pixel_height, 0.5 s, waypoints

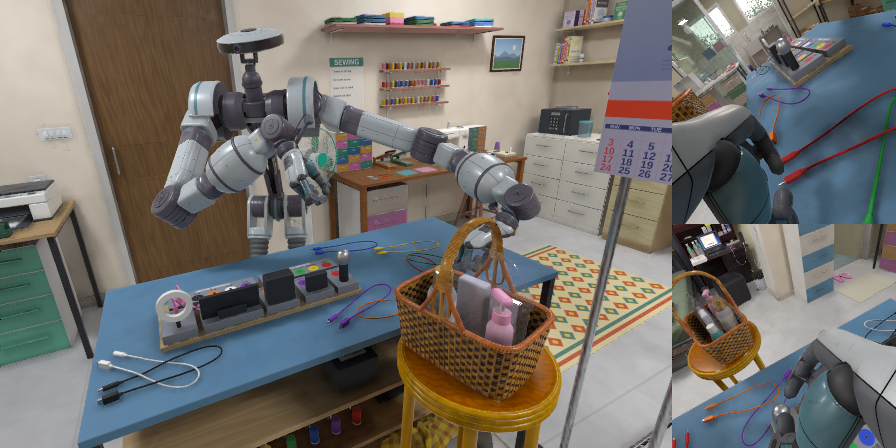R -41 304 1017, 66 75 1, -25 23 -94, 9, tips 24 37 133, 26 79 135, 9 54 93. L 372 541 987, -15 99 -6, 91 16 39, 9, tips 24 -37 133, 26 -79 135, 9 -54 93. Base. Camera 576, -2 35 94, 100 4 0

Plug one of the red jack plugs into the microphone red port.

R325198272500500500499t500500500i500500500m500500500 L460283009501501496501t500500500i500500500m500500500 B500500500
